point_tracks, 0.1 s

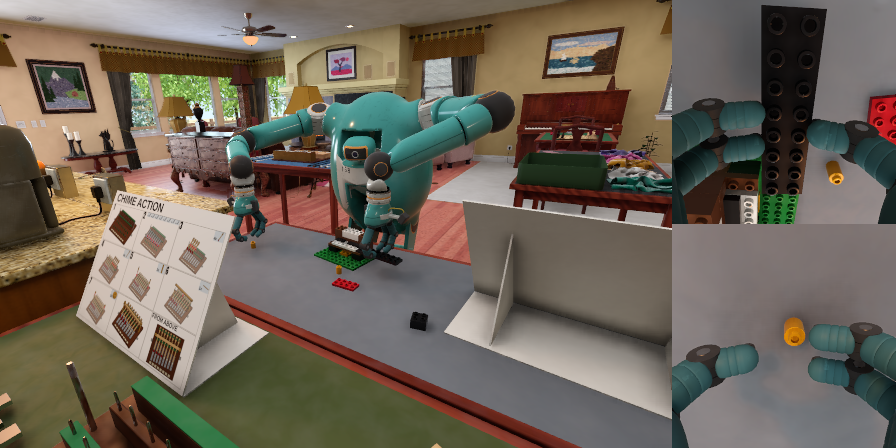R -279 48 1100, 4 94 33, 51 -30 81, 30, tips 0 -24 129, 12 23 131, -12 22 130. L 112 82 893, 3 94 34, -67 28 -69, 25, tips 0 23 130, 12 -19 130, -12 -19 130. Base. Camera 436, -4 -94 -33
0: (245.0, 202.3, 1.061)
1: (244.0, 240.4, 1.080)
2: (254.9, 235.3, 1.120)
3: (0.000, -0.024, 0.129)
4: (0.012, 0.023, 0.131)
5: (-0.012, 0.022, 0.130)
10: (377.5, 210.9, 0.852)
11: (372.1, 256.9, 0.878)
12: (382.0, 251.2, 0.909)
13: (0.000, 0.023, 0.130)
14: (0.012, -0.019, 0.130)
15: (-0.012, -0.019, 0.130)
base: (0.000, 0.000, 0.000)

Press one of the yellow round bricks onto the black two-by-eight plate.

0: (245.1, 202.3, 1.061)
1: (244.1, 240.4, 1.081)
2: (255.0, 235.3, 1.121)
3: (0.000, -0.025, 0.129)
4: (0.012, 0.022, 0.130)
10: (368.5, 200.6, 0.893)
11: (365.1, 244.0, 0.924)
12: (371.8, 240.5, 0.945)
13: (0.000, 0.013, 0.125)
14: (0.012, -0.012, 0.127)
15: (-0.012, -0.012, 0.127)
